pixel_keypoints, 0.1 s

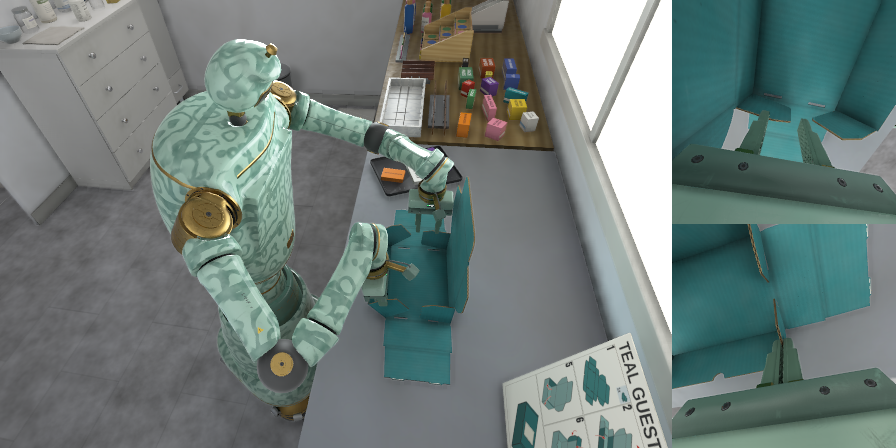R 112 181 991, 23 69 69, -17 72 -67, 2. L 253 10 1144, 8 70 71, -98 -7 17, 40. Base. Camera 927, -7 -70 -72

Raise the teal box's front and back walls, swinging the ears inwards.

R565573497556612502556620507 L595458502581504501600506502 B500500500
